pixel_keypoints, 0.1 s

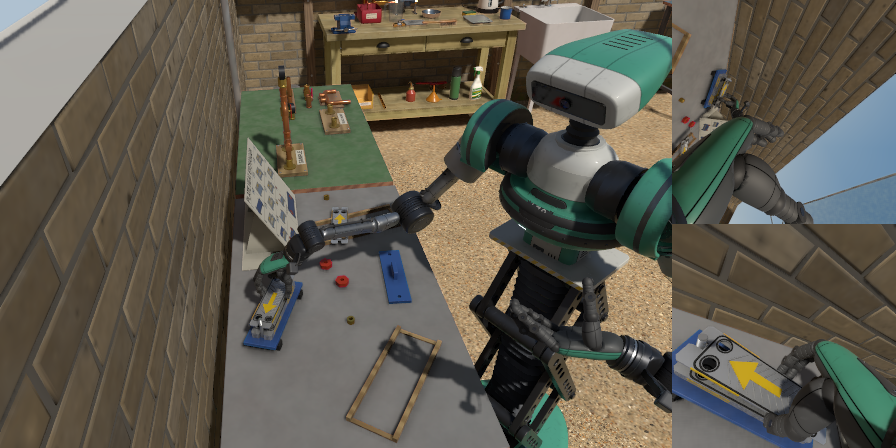R -166 185 1371, 0 82 57, -97 -13 19, 51, tips 15 13 124, 24 79 125, 7 79 126, -10 43 56, -22 42 51. L 349 119 818, -47 -88 -7, 83 -41 -39, 96, tips 15 12 123, 21 -106 124, 4 -106 125, -13 -107 122, -28 -104 102. Base. Camera 1028, -2 -81 -58

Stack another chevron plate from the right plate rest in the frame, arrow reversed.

R436556507449609508429605505t501517498i499492499m500492499r500500500l500500500 L744703500 B500500500
